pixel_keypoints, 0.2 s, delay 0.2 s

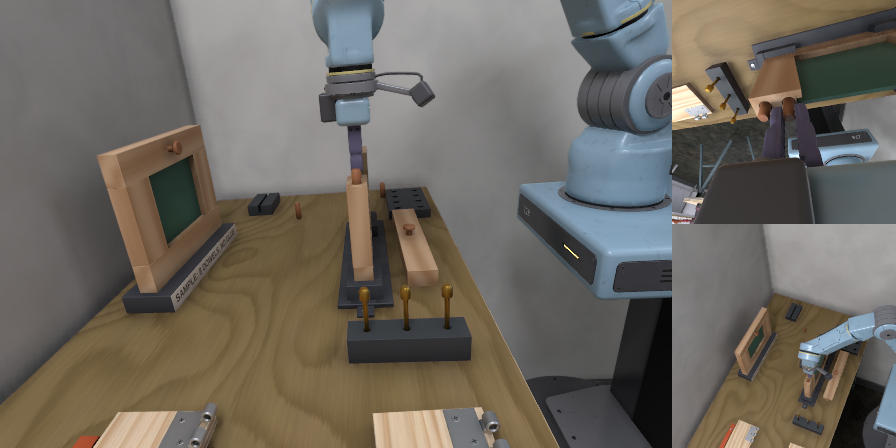R 29 -88 551, 9 93 37, 6 -38 93, 11. Base. Camera 328, -9 -92 -37

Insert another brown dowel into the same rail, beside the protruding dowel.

R514289513520425521521419502 B500500500
